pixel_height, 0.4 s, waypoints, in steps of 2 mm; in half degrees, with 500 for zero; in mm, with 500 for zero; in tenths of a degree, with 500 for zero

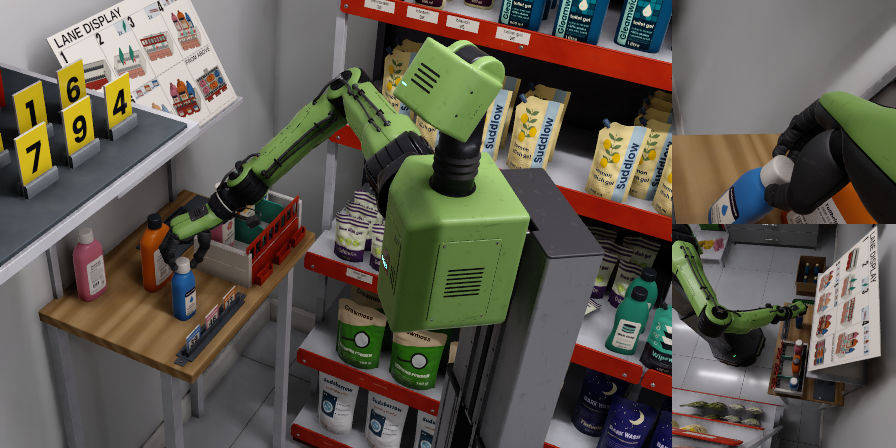R -251 1121 1404, -22 97 -5, -91 -22 -35, 26, tips 15 25 124, 23 66 125, 6 66 125, -10 40 59. Base. Camera 2125, 4 58 81, 100 -7 0

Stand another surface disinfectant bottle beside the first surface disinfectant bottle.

R181260504496495497485t501515497i499493498m500493497r500501497 B500500500
